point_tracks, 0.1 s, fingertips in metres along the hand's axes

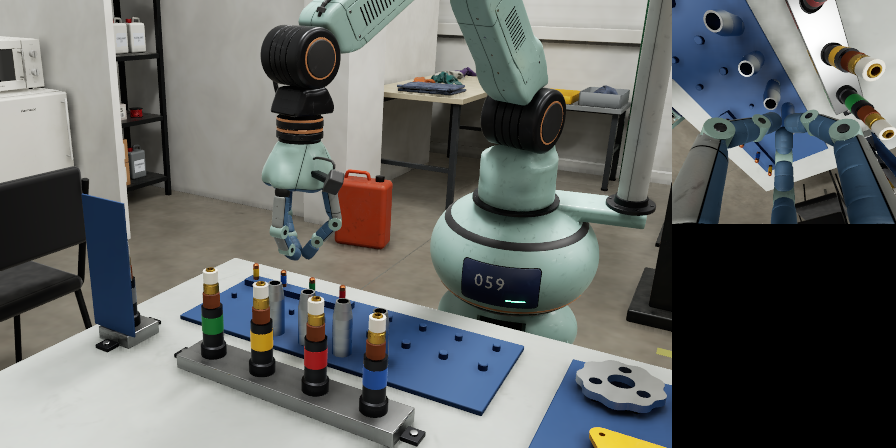R -50 35 885, -3 95 31, -100 -3 -1, 3, tips 0 -12 144, 8 5 142, -7 4 142. Base. Camera 469, 2 -95 -32
0: (298.4, 161.1, 0.848)
1: (306.3, 249.3, 0.886)
2: (288.8, 248.9, 0.885)
3 thumb: (0.000, -0.012, 0.144)
4 index: (0.008, 0.005, 0.142)
5 middle: (-0.007, 0.004, 0.142)
base: (0.000, 0.000, 0.000)

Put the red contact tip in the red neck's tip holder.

0: (314.1, 172.6, 0.894)
1: (326.3, 255.9, 0.933)
2: (299.5, 255.3, 0.932)
3 thumb: (0.000, -0.017, 0.146)
4 index: (0.015, 0.009, 0.146)
5 middle: (-0.014, 0.008, 0.146)
